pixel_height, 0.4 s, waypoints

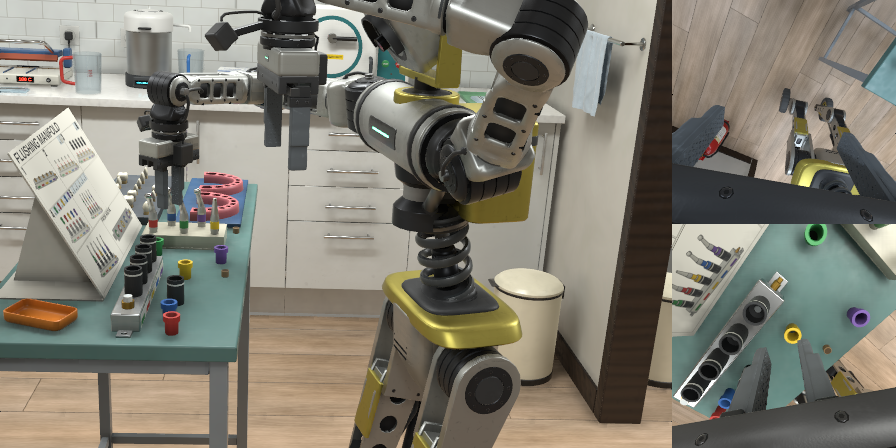R -290 474 1584, 0 100 0, 56 0 83, 28. L -51 236 1029, 0 100 0, -30 0 95, 110. Base. Camera 626, 1 30 95, 100 -5 0

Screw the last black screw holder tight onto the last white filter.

R170200157500442500519 B500500500
